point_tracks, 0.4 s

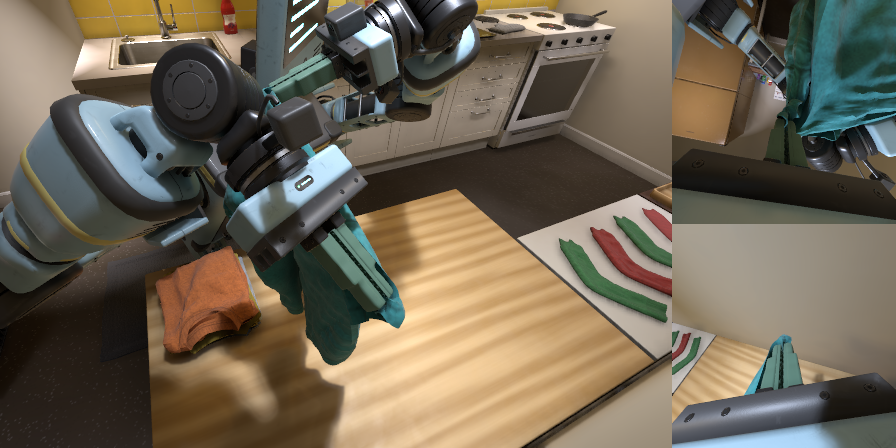R 31 58 286, 64 77 5, -60 54 -59, 2. L -62 -155 387, -87 49 -3, 39 64 -66, 3. Base. Camera 648, 4 -73 -68
0: (281.3, 182.3, 0.280)
1: (378.2, 282.4, 0.293)
2: (364.1, 299.5, 0.279)
10: (371.3, 40.6, 0.390)
11: (284.7, 93.7, 0.380)
12: (279.2, 86.4, 0.395)
base: (0.000, 0.000, 0.000)

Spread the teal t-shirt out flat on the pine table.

0: (302.5, 196.7, 0.298)
1: (390.0, 292.7, 0.311)
2: (378.7, 307.2, 0.299)
10: (383.8, 61.5, 0.417)
11: (303.4, 112.2, 0.408)
12: (298.3, 105.6, 0.422)
